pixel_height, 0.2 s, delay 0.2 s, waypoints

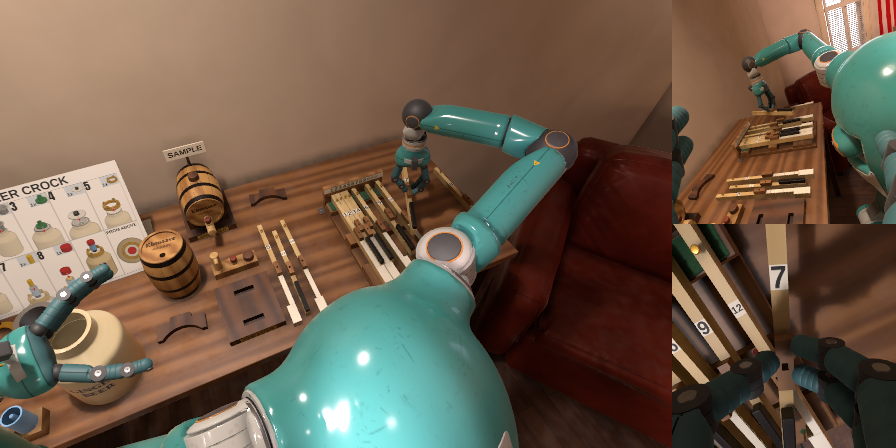R 203 759 797, 6 100 -1, 100 -6 -2, 7, tips 0 -12 145, 12 12 147, -12 13 146. L -306 500 260, 82 7 58, 52 35 -78, 126, tips 0 75 145, 12 -74 147, -12 -74 147. Base. Camera 893, 0 75 66, 100 0 0

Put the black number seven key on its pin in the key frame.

R399197134500454500493t500513495i500490496m500491497 L119318393 B500500500
